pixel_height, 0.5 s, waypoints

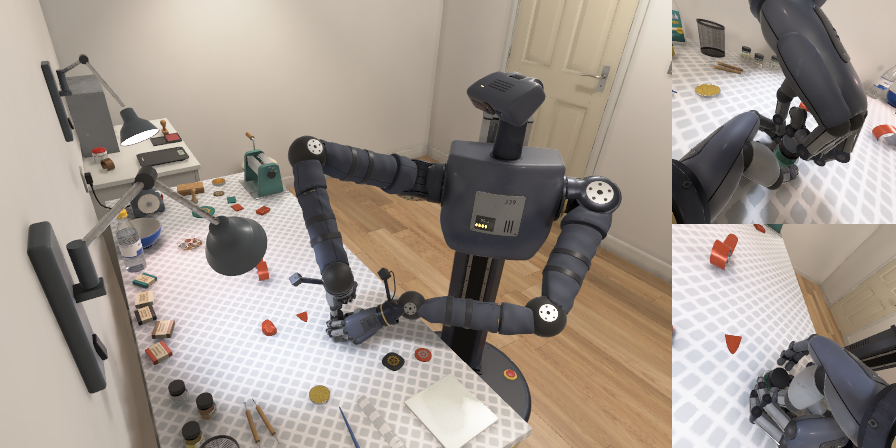R -2 822 903, 0 100 0, 9 0 100, 36, tips 15 22 125, 24 72 126, 6 72 125, -10 40 65, -21 39 59. L 1 862 901, -57 59 58, 72 0 70, 33, tips 15 -21 124, 24 -67 125, 7 -70 125, -10 -43 56, -22 -42 51. Camera 883, 0 52 86, 100 0 0

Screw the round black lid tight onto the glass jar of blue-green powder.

R335312054500484500499t500500500i500499500m500500500r500500500l500500499 L336321021500500500485t502468490i497514495m498516494r500500500l500500500
